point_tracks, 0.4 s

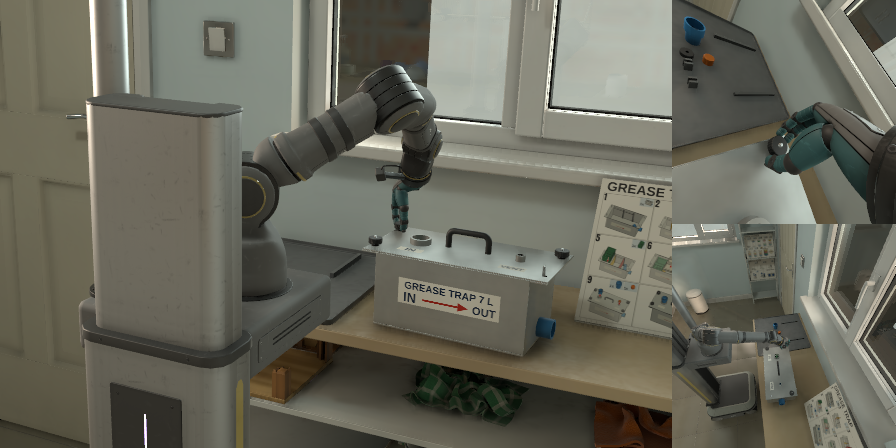R 132 -1 1901, -2 96 26, -12 -26 96, 30, tips 12 18 105, 18 60 105, 3 60 105. Base. Camera 692, 3 -96 -28
0: (402.3, 164.7, 1.869)
1: (402.2, 225.7, 1.877)
2: (397.7, 219.3, 1.925)
3: (0.012, 0.018, 0.105)
4: (0.018, 0.060, 0.105)
5: (0.003, 0.060, 0.105)
base: (0.000, 0.000, 0.000)

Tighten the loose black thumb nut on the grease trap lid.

0: (404.0, 164.5, 1.866)
1: (403.7, 224.8, 1.881)
2: (398.2, 219.2, 1.919)
3: (0.013, 0.024, 0.104)
4: (0.018, 0.056, 0.104)
5: (0.003, 0.059, 0.105)
